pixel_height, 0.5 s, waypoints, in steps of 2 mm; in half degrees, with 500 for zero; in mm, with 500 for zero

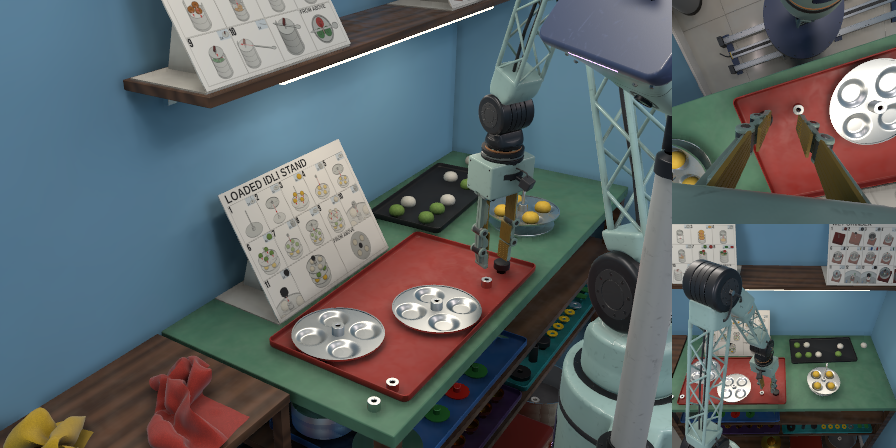R 338 819 1538, 0 100 6, -87 2 -49, 52. Camera 1715, -1 43 90, 100 2 0

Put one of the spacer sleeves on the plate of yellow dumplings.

R487263442494504500500
